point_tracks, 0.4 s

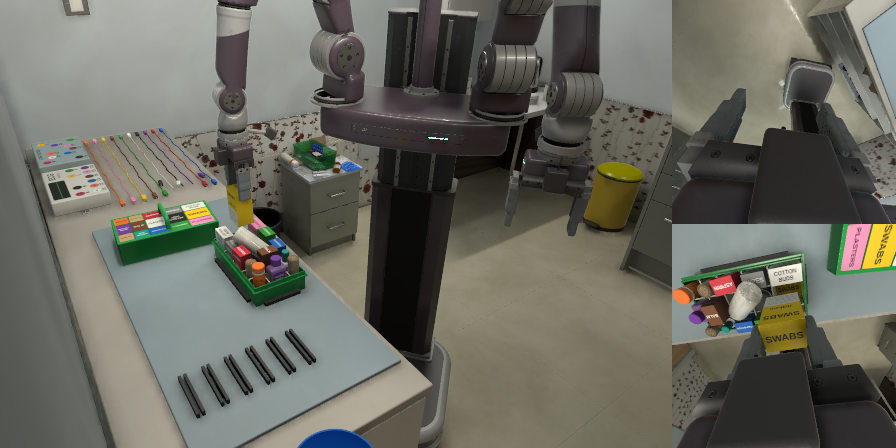R -231 -80 1156, 0 87 49, -57 -41 72, 52. L 357 -4 849, -2 86 51, -96 -16 24, 94. Base. Camera 718, 2 -86 -50
0: (233.1, 141.7, 1.097)
1: (244.6, 195.1, 1.130)
2: (231.8, 184.3, 1.182)
10: (556.0, 157.3, 0.788)
11: (505.0, 215.9, 0.863)
12: (573.8, 226.2, 0.836)
base: (0.000, 0.000, 0.000)

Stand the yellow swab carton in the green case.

0: (232.1, 145.1, 1.107)
1: (242.7, 197.9, 1.142)
2: (230.6, 186.7, 1.193)
10: (556.1, 157.6, 0.788)
11: (505.1, 216.1, 0.862)
12: (573.9, 226.5, 0.836)
